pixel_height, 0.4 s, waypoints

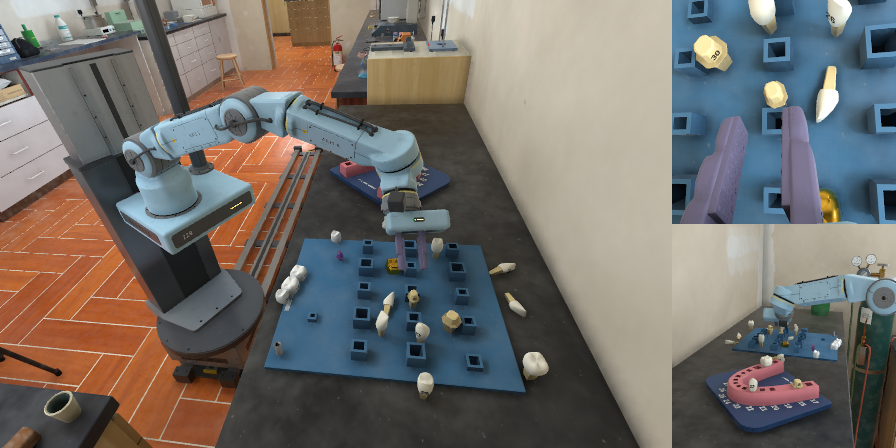R 96 408 416, 1 64 -76, -100 0 0, 23. Camera 491, -4 61 79, 100 6 0

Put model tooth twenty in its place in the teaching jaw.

R409289050501492501500
